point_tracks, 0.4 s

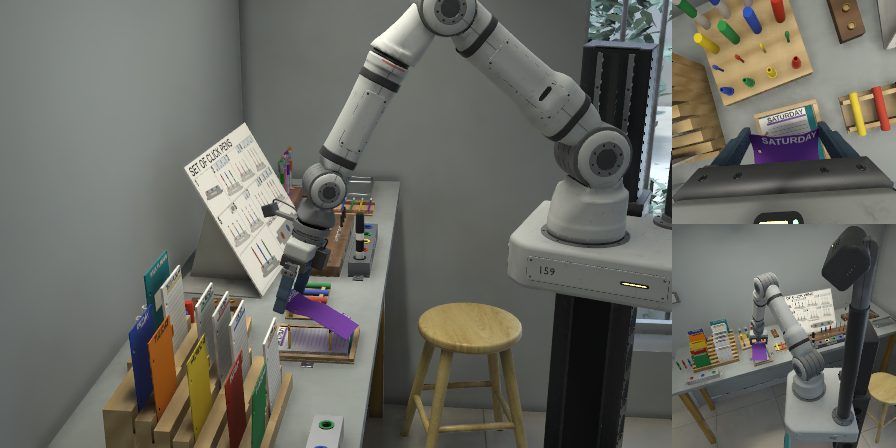R -86 137 1657, -29 92 27, 28 -19 94, 94. Base. Camera 1531, 0 -95 -32
0: (307.0, 238.1, 1.625)
1: (278.1, 306.0, 1.604)
2: (298.3, 289.5, 1.711)
base: (0.000, 0.000, 0.000)

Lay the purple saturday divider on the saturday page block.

0: (297.1, 241.6, 1.631)
1: (277.0, 312.3, 1.624)
2: (306.3, 291.1, 1.721)
